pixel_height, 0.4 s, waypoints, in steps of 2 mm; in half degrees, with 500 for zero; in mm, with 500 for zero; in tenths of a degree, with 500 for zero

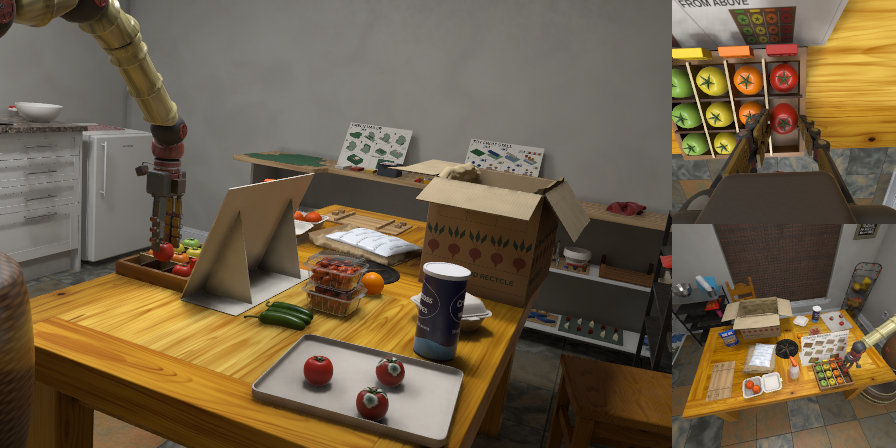R -386 420 1459, 0 100 0, -41 0 -91, 45. Base. Camera 1302, 2 22 97, 99 -11 0

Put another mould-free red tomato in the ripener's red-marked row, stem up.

R161252425500501500498 B500500500
